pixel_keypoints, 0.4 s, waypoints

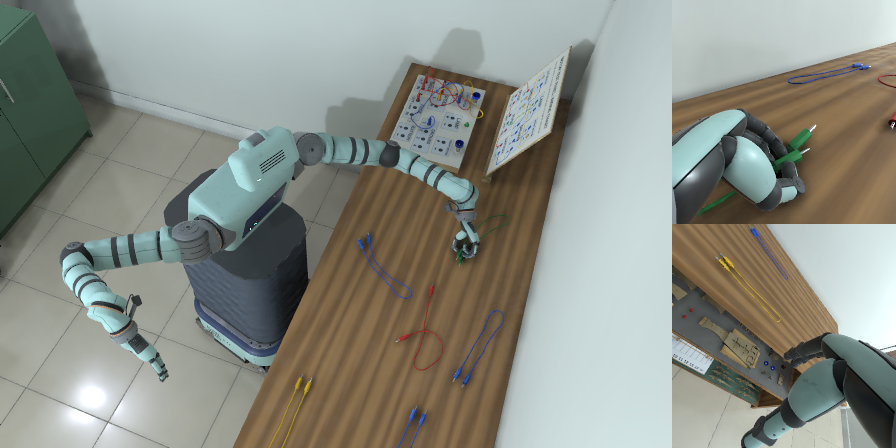R -469 356 1502, -9 66 75, 80 50 -34, 81, tips 13 -10 103, 18 89 104, 3 90 105. L 396 102 1904, -46 84 30, -74 -54 39, 2, tips 15 -28 89, 16 -49 88, 6 -37 60. Base. Camera 1621, -1 -57 -82

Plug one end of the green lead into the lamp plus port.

R308671500302691500329725500 L641499500620544499623548501t503478488i504518490m500500496 B500500500
